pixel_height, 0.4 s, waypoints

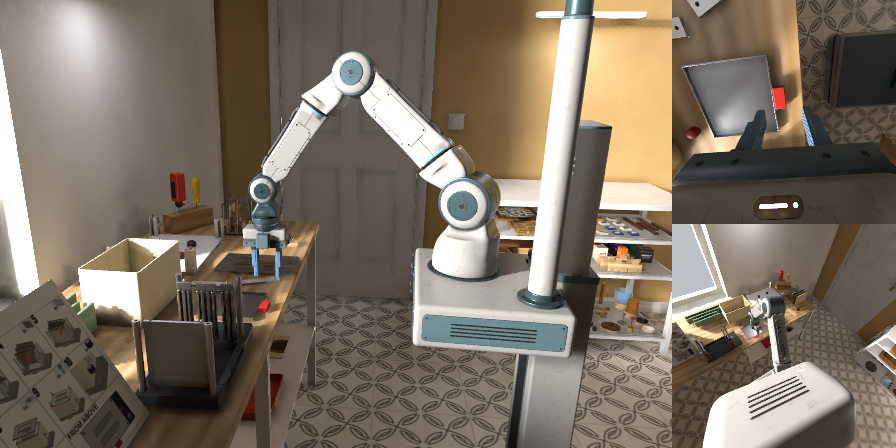R -173 517 1285, 0 100 1, 99 0 -13, 46. Base. Camera 623, 0 29 96, 100 -1 0

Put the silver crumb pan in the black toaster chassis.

R263273099501496501500 B500500500
